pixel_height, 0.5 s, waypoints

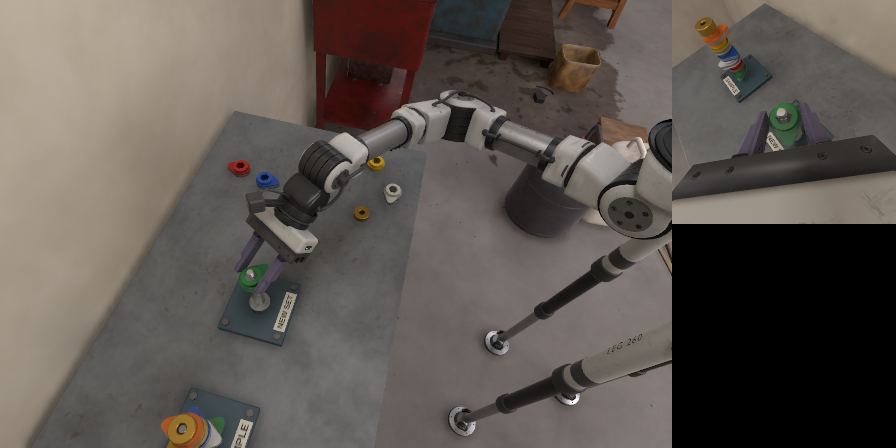R -119 606 283, -54 65 -54, -71 0 71, 43. Base. Camera 753, 3 84 54, 100 -4 0

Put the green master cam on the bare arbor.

R257291072500500500490 B500500500
